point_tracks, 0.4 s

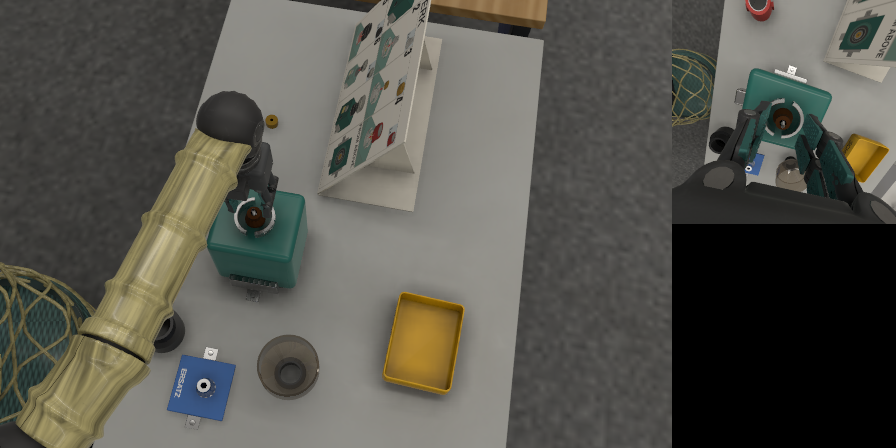R -137 -44 1148, 1 38 93, 99 15 -7, 44. Camera 1275, 0 -39 -92
0: (240.6, 161.9, 1.037)
1: (231.0, 193.0, 1.150)
2: (269.7, 199.0, 1.146)

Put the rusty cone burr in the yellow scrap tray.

0: (243.7, 177.9, 1.066)
1: (233.8, 206.4, 1.179)
2: (271.2, 213.5, 1.174)
